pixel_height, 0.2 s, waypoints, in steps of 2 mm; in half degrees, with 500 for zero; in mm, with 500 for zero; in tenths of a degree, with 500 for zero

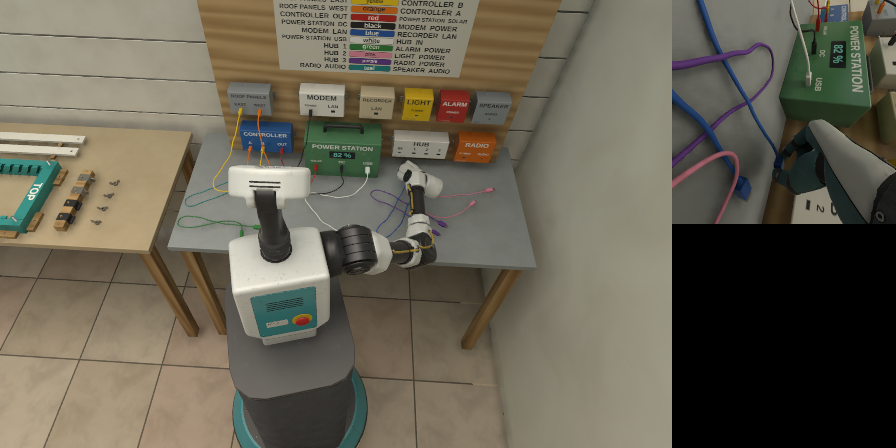R 310 1306 1228, 35 63 69, -88 -3 47, 3, tips 15 34 125, 16 59 126, 7 45 63, -10 43 56, -22 42 51. Base. Camera 2168, 1 80 60, 100 -1 0

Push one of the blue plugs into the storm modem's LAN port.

R410174431500500500497t500510497i501490497m500500500r500500500l500500500
